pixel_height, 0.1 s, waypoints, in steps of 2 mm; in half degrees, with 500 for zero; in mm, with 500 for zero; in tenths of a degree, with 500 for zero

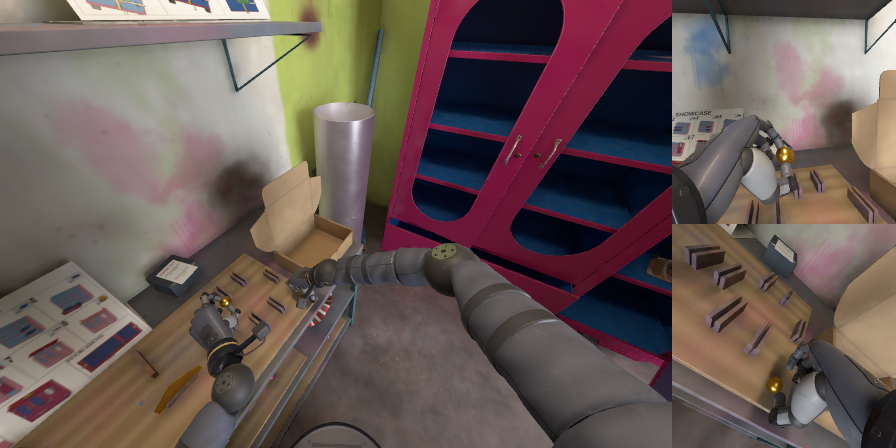R -116 705 400, 0 100 0, -85 0 53, 22, tips 17 20 106, 17 72 107, 7 43 74, -10 40 66, -21 39 60. L -290 547 292, -15 58 80, 77 58 -27, 10, tips 17 -29 106, 18 -64 108, 7 -45 63, -10 -43 56, -22 -41 51. Base. Camera 1570, 0 68 73, 100 0 0

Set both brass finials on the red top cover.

R302298419501500501500t500500500i500500500m500500500r500500500l500500500 L224300512500501500490t501494497i501509496m500501501r500501500l500500500
